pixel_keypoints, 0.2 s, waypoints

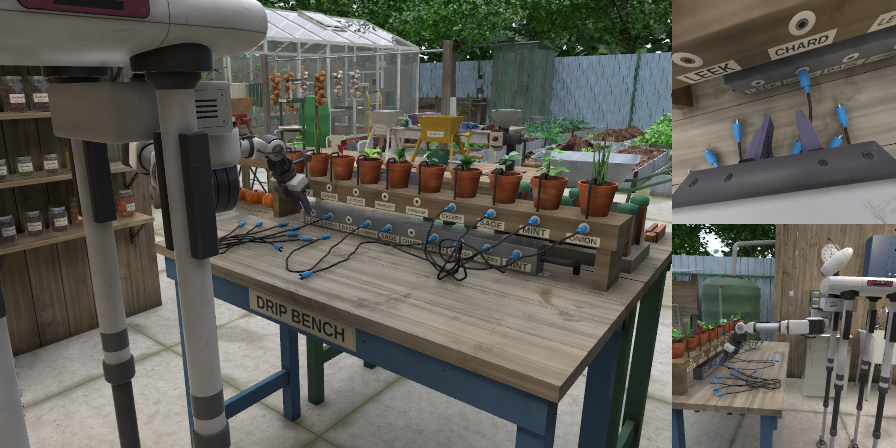R -98 -48 1569, 36 72 59, 73 18 -66, 31. Base. Camera 438, -1 -97 -26

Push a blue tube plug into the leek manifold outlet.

R437433509449477507460481506 B500500500
